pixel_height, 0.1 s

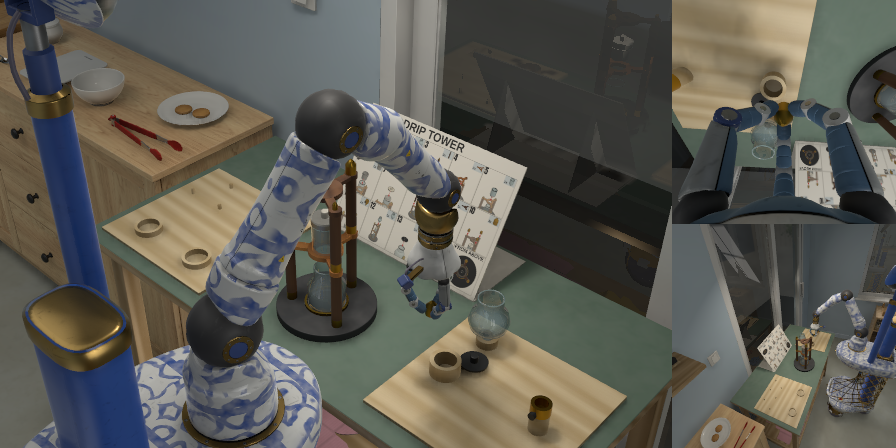R 156 1082 1288, 0 100 1, -38 -1 93, 16, tips 0 -16 146, 13 7 146, -15 8 146. Base. Camera 1256, -1 57 82, 100 1 0

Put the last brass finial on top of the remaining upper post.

R414281215500502501485t500511495i485492492m515491492
